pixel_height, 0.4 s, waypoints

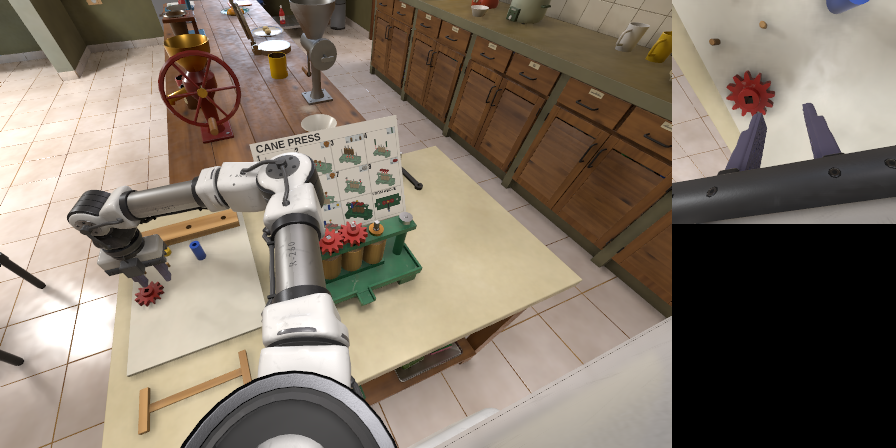R -426 599 356, 0 100 0, 95 0 32, 40. Base. Head -22 49. Camera 684, 0 75 66, 100 0 0

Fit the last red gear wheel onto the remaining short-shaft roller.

R140285060501494500500 B500500500
